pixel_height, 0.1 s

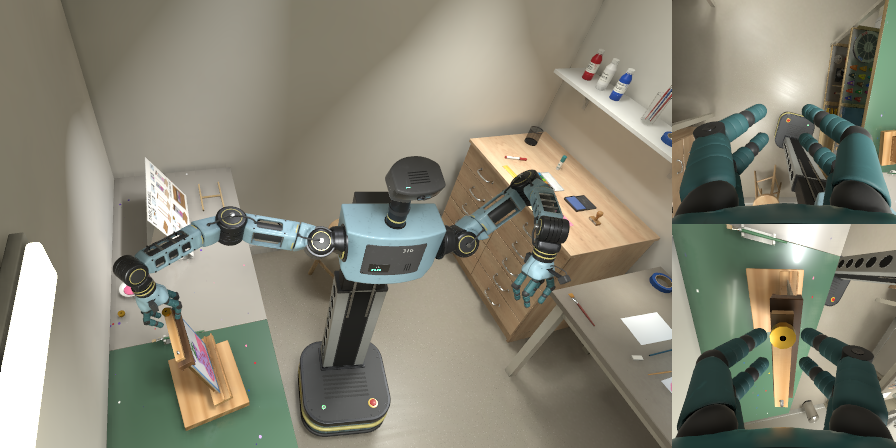R -363 1174 743, 27 96 4, 85 -26 45, 35, tips 19 -25 131, 19 26 131, -19 25 131, -19 -26 131. L 671 978 753, 4 95 -31, -92 -9 -38, 36, tips 19 26 131, 19 -26 131, -19 -26 131, -19 26 131. Base. Camera 1589, 8 70 71, 99 -12 0

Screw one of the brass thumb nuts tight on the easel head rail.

R167314415500498500501t500499500i500501500m500500500r500500500 L529297612500500500501t500500500i500499500m500500500r500500500 B500500500
